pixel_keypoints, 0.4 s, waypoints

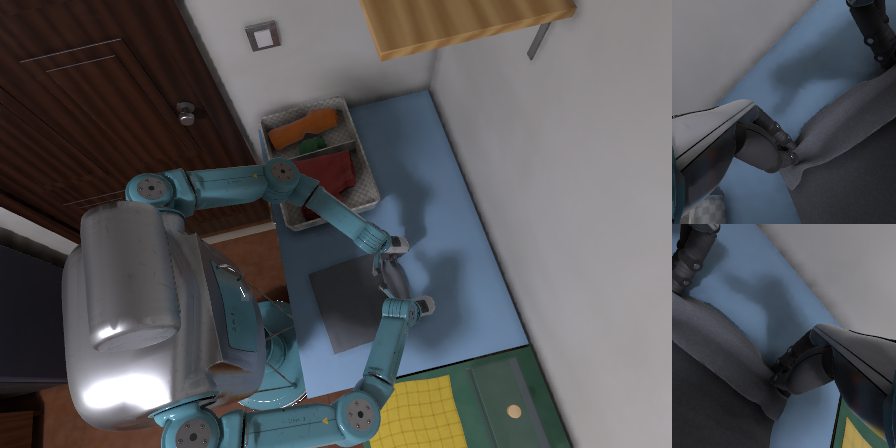R 229 260 1193, -10 42 90, 94 -24 22, 0, tips 15 35 125, 22 50 126, 4 50 125. L 171 104 1260, -11 42 90, -94 25 -23, 2, tips 15 -33 125, 21 -48 125, 3 -50 125. Base. Camera 2044, -7 -37 -93

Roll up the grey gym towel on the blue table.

R580618491576630497582626492t503530487i496482491m501491495 L554528493554546498557544494t504470488i498518491m501508496 B500500500
